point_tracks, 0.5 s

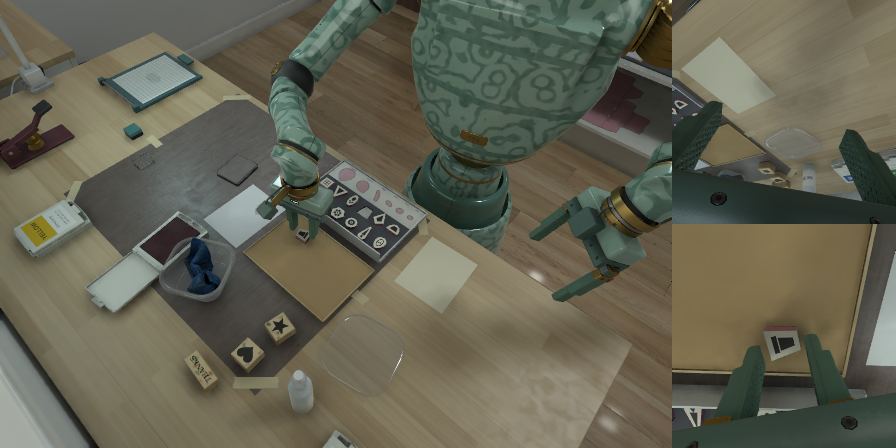R -66 8 894, -2 61 79, -89 -37 27, 35. L 333 60 686, -43 56 71, 5 80 -60, 100. Base. Camera 753, 2 -60 -80
0: (300.0, 186.8, 0.799)
1: (314.5, 232.0, 0.887)
2: (290.9, 221.7, 0.902)
10: (617.6, 218.0, 0.601)
11: (563.2, 296.7, 0.650)
12: (536.9, 230.7, 0.722)
base: (0.000, 0.000, 0.000)

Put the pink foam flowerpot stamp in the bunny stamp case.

0: (299.5, 191.8, 0.806)
1: (313.8, 236.6, 0.893)
2: (290.4, 226.2, 0.908)
10: (617.6, 217.9, 0.601)
11: (563.1, 296.6, 0.650)
12: (536.9, 230.7, 0.722)
